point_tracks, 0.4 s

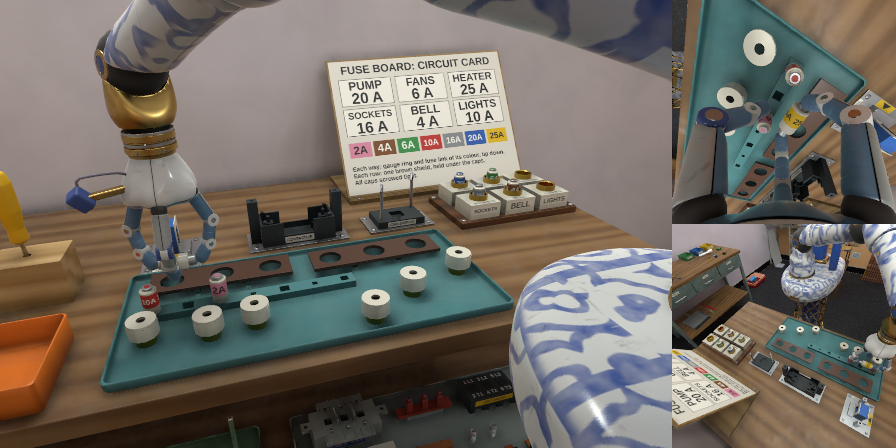R -214 50 594, 3 91 42, -24 -40 89, 46, tips 0 -26 145, 30 13 146, -31 14 146. Base. Camera 371, -4 -90 -43
0: (156.4, 174.7, 0.544)
1: (172.5, 272.6, 0.565)
2: (176.3, 249.3, 0.623)
3: (0.000, -0.026, 0.145)
4: (0.030, 0.013, 0.146)
5: (-0.031, 0.014, 0.146)
base: (0.000, 0.000, 0.000)

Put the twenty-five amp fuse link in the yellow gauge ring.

0: (215.0, 166.2, 0.531)
1: (232.0, 263.8, 0.557)
2: (226.4, 246.9, 0.602)
3: (0.000, -0.025, 0.144)
4: (0.019, 0.011, 0.143)
5: (-0.020, 0.012, 0.143)
